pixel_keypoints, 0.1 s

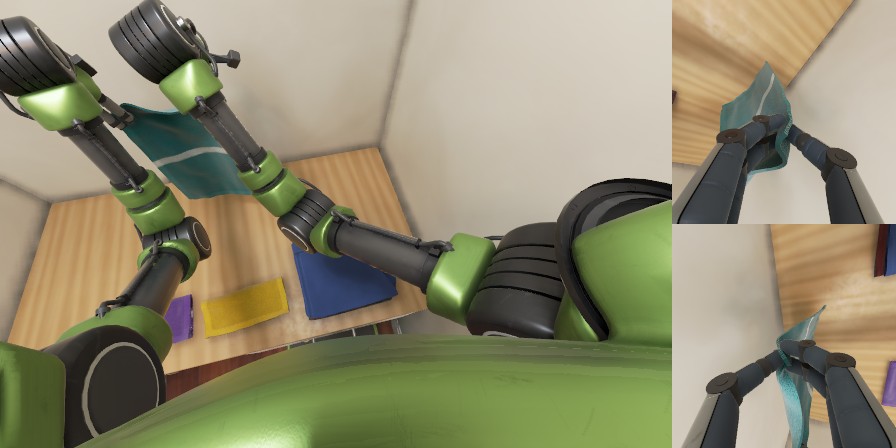R -270 -284 551, -9 11 99, 18 98 -9, 0, tips 0 -6 142, 12 4 144, -12 7 145. L -469 -236 532, -9 11 99, -70 -71 2, 0, tips 0 7 146, 12 -7 148, -12 -6 148. Base. Head -12 64. Camera 1652, 0 -44 -90

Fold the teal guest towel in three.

R354249500380306500381318500t500520488i500484491m500482491 L230279501282333500288342500t500469479i500527484m500526485 B500500500
